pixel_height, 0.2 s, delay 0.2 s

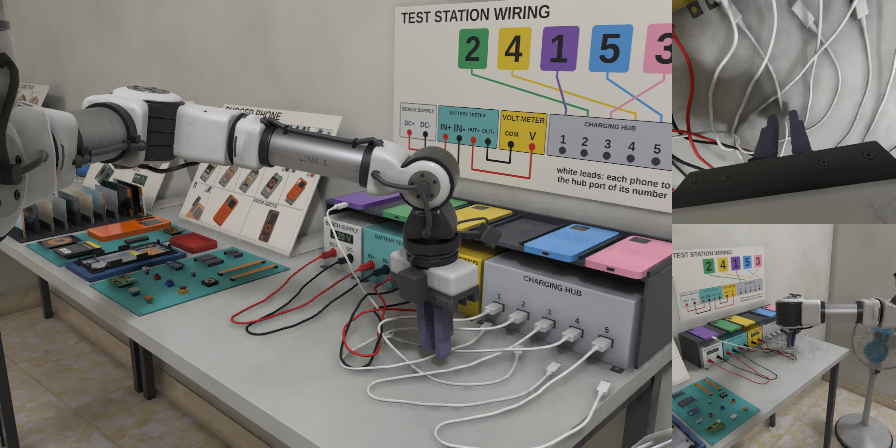R 126 377 755, 8 100 6, 59 0 -80, 16. Camera 407, 0 27 96, 100 1 0

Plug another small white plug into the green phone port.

R435352016500500500500
